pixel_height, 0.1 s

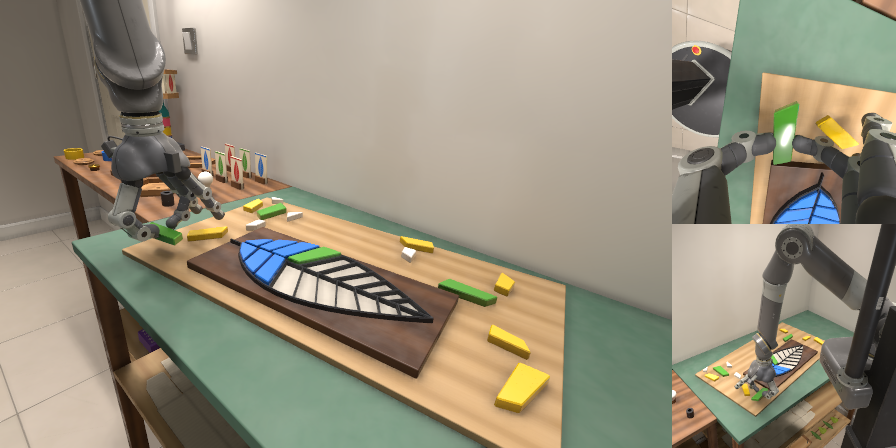R -296 281 581, 2 100 4, 45 -5 89, 19, tips 0 -22 159, 30 107 171, 0 20 161, -30 108 170. Base. Camera 339, 2 39 92, 100 -6 0

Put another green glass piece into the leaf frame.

R176223075500490501485t500513493i500497501m500480488r500494504 B500500500
